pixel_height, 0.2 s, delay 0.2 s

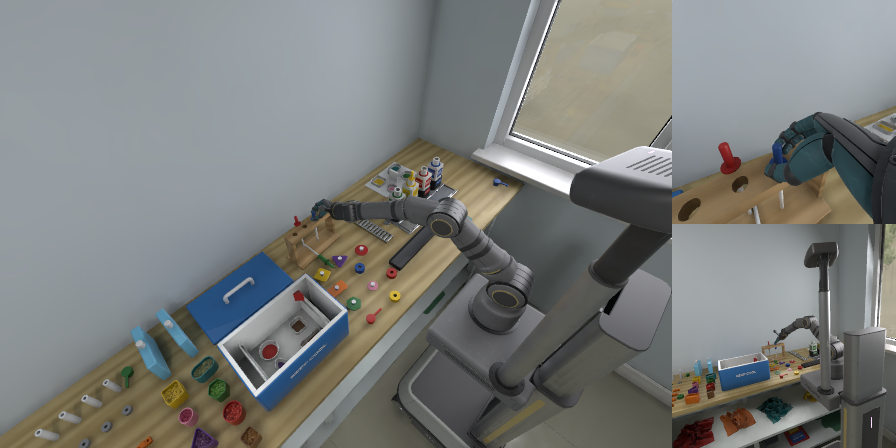R -138 890 863, -72 69 1, 1 0 100, 24, tips 13 21 105, 20 57 105, 6 58 105. Base. Camera 1059, -5 74 67, 100 6 0

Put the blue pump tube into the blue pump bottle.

R314214169500500500500t500500500i500500500m500500500 B500500500
